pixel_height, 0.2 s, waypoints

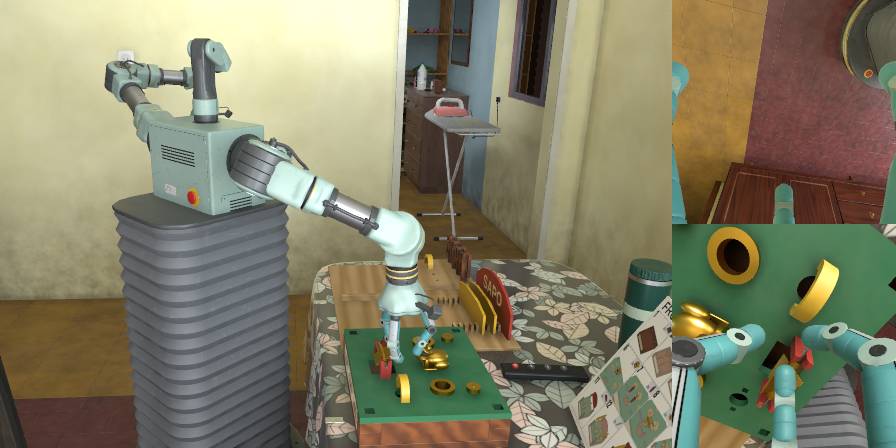R 139 587 1035, 7 100 1, -100 7 -7, 33, tips 0 -25 146, 20 12 146, -20 13 146. L -466 399 2139, 0 100 0, 73 0 -68, 142, tips 0 82 147, 71 -41 147, -71 -41 147. Base. Camera 737, 0 30 95, 100 -1 0

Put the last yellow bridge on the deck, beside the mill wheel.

R409319149500500500499t500500500i501500500m499500500 L204146338 B500500500
